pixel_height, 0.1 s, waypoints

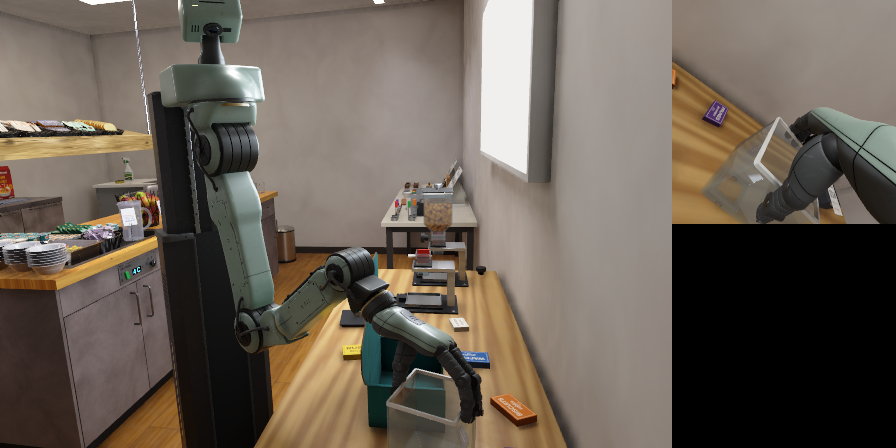R 138 439 687, 4 95 -31, 86 -19 -47, 110, tips 20 -7 149, 27 125 148, 5 118 150, -16 119 146. Base. Camera 607, -1 19 98, 100 4 0

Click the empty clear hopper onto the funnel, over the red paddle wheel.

R433395184500499500485t501556498i499468504m501478499r501489501 B500500500
